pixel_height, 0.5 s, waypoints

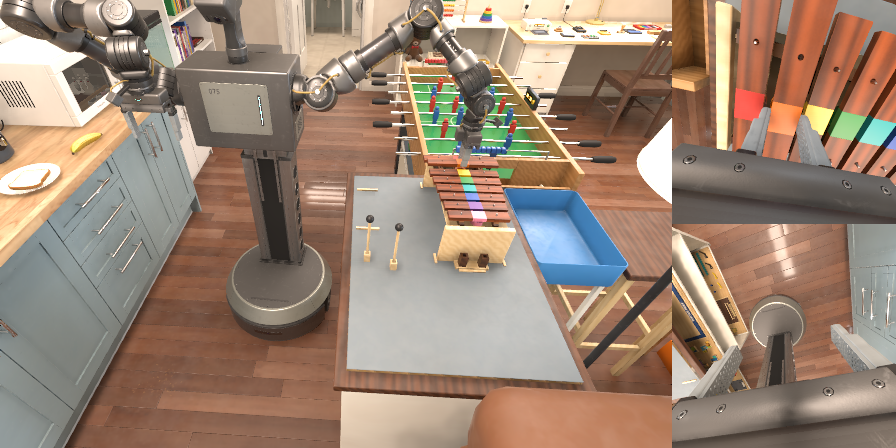R -486 485 901, 0 100 0, -99 0 12, 110. L 435 677 1076, -1 100 1, -6 1 -100, 33. Base. Camera 866, 0 67 74, 100 0 0

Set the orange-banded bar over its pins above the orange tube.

R156133381 L461161179500500500492 B500500500
